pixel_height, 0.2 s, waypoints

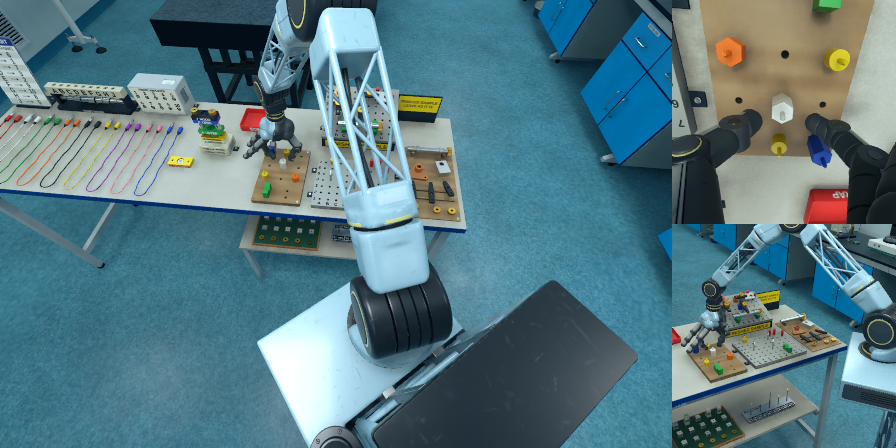R -203 802 804, -5 100 1, -100 -5 8, 45, tips 0 -35 175, 30 124 157, 0 33 178, -30 124 157. Camera 875, 0 85 53, 100 0 0

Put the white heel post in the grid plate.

R281157062500502501492t500504500i500500500m500495500r500500500
